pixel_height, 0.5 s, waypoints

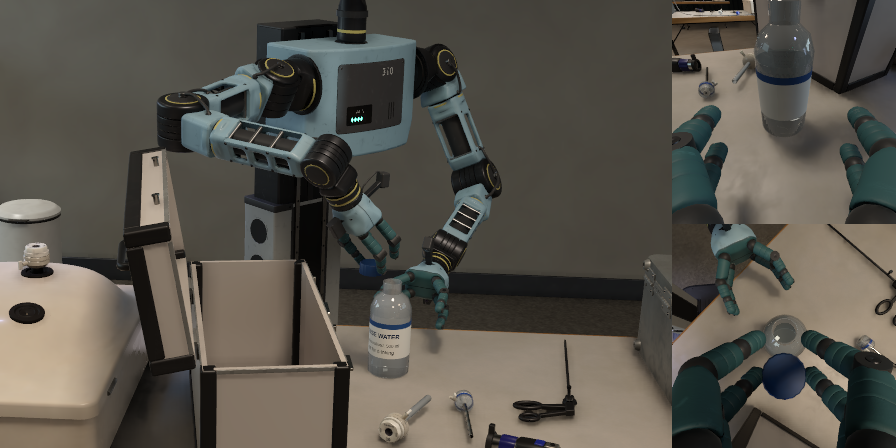R 93 597 1847, 43 83 35, 63 0 -77, 28, tips 19 -22 131, 19 22 131, -19 25 131, -19 -26 132. L 165 740 1968, -38 27 -89, -92 0 39, 105, tips 19 61 131, 19 -61 132, -19 -61 132, -19 61 132. Camera 824, 1 28 96, 100 -4 0

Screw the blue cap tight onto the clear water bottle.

R377255227500500500501t500500500i500500501m500476492r500525492 L396318088500500500490t500495499i500505499m500505499r500495499
